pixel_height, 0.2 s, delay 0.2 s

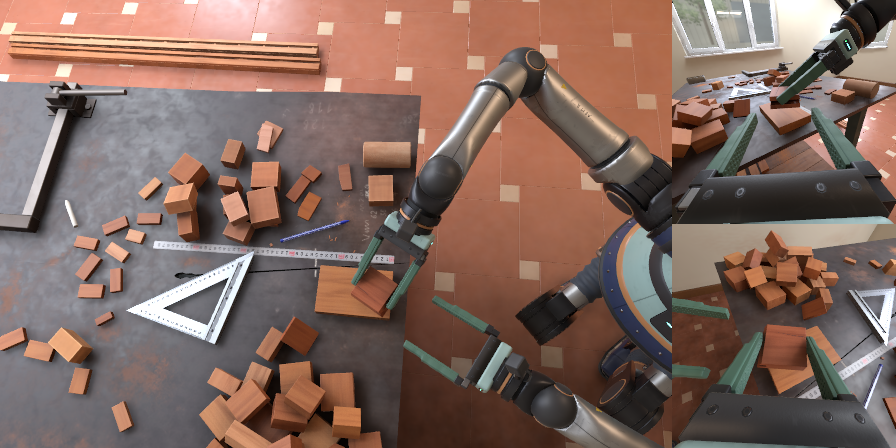R -17 889 211, -48 60 -64, -81 -3 59, 63. L 67 895 150, -82 9 57, 57 0 82, 80. Camera 978, -9 93 35, 100 10 0

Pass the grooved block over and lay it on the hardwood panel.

R383295088503499503495
